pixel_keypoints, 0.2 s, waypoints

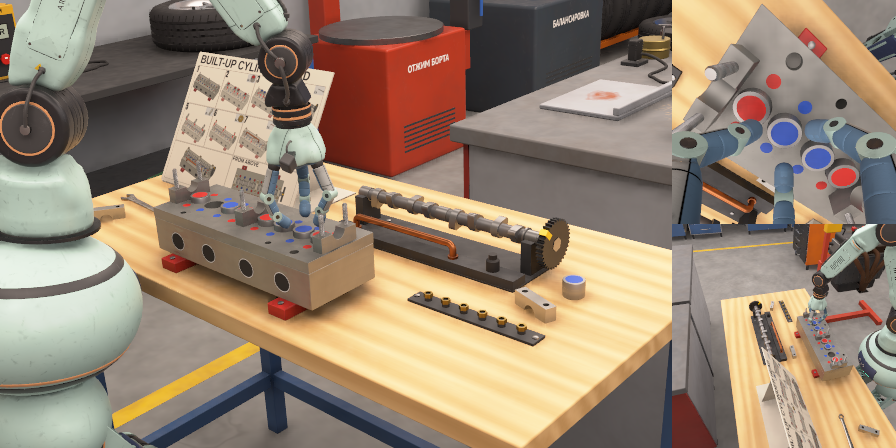R -53 -14 1419, 8 93 37, -82 -14 55, 42, tips 0 -29 146, 25 14 146, -25 15 147. Base. Camera 655, -6 -92 -38

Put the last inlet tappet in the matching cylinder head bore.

R456344490481459489446451492t500500500i500500500m500500500
